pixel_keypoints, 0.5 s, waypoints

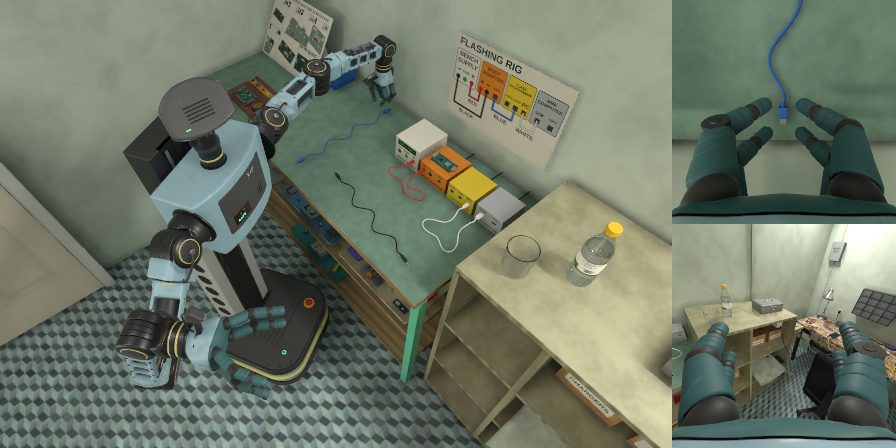R -110 209 713, 99 9 -7, -11 68 -73, 112, tips 19 -66 131, 19 66 131, -19 66 131, -19 -66 131. L 183 -499 1718, 4 62 78, -60 -61 52, 24, tips 18 20 131, 19 -20 131, -19 -21 131, -19 21 131. Base. Camera 1157, -7 -60 -80

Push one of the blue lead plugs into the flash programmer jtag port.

R363674500441636500424742500 L546284516541319515548326515i500500500m500500500r500500500 B500500500
